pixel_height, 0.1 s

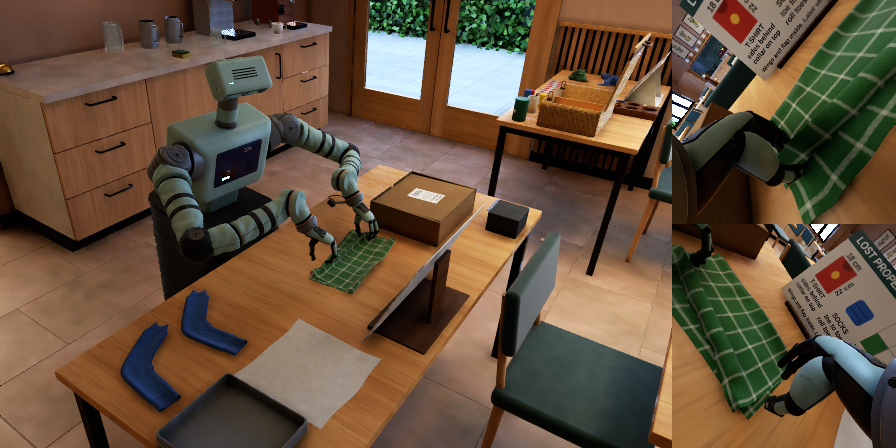R -17 896 1341, -4 100 2, 98 5 -22, 35, tips 8 12 104, 18 64 105, 3 54 106. L 122 955 1576, 1 100 0, -82 1 57, 28, tips 13 -19 104, 18 -60 105, 4 -59 105. Base. Camera 968, 1 50 87, 100 -2 0

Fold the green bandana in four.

R322257073500500500501t500500500i500500500m500500501 L364235013500500500502t500501500i500499500m499498501 B500500500
